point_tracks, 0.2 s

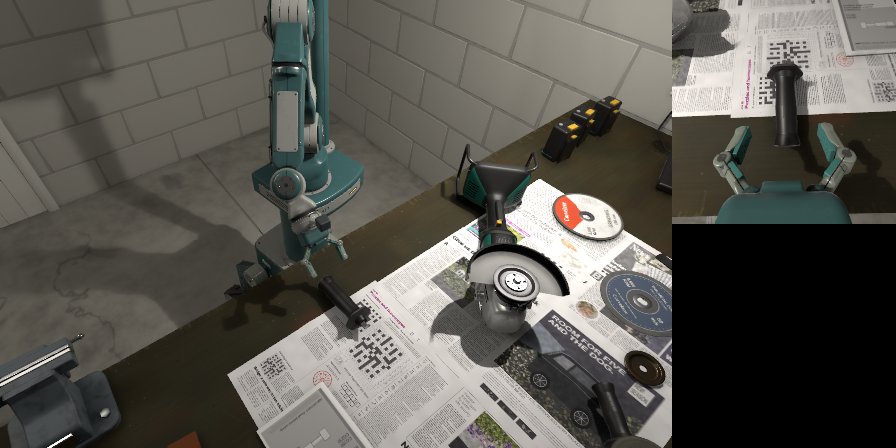R -13 96 908, 44 89 7, -80 43 -41, 70. Base. Camera 816, 1 -69 -73
0: (304.2, 218.0, 0.900)
1: (345.3, 257.8, 0.927)
2: (311.9, 277.4, 0.889)
base: (0.000, 0.000, 0.000)

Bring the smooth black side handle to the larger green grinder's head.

0: (305.6, 221.2, 0.903)
1: (346.4, 261.1, 0.929)
2: (312.9, 280.5, 0.892)
